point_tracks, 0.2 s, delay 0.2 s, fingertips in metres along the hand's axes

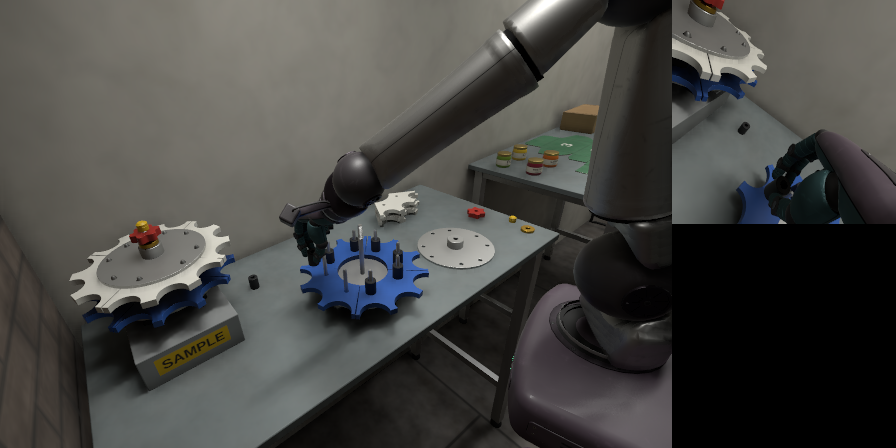R -45 56 691, 0 82 58, -58 -47 66, 14, tips 15 32 123, 24 60 125, 6 61 125, -10 42 56, -22 42 51. Base. Camera 1374, -8 -87 -48
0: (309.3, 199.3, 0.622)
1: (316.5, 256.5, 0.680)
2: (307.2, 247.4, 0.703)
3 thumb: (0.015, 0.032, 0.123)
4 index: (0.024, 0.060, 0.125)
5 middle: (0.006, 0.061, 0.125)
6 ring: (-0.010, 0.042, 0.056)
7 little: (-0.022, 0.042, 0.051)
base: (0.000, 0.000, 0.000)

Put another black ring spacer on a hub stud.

0: (342.3, 199.0, 0.597)
1: (344.8, 256.3, 0.660)
2: (338.7, 250.5, 0.674)
3 thumb: (0.016, 0.046, 0.119)
4 index: (0.023, 0.053, 0.123)
5 middle: (0.005, 0.054, 0.122)
6 ring: (-0.011, 0.042, 0.056)
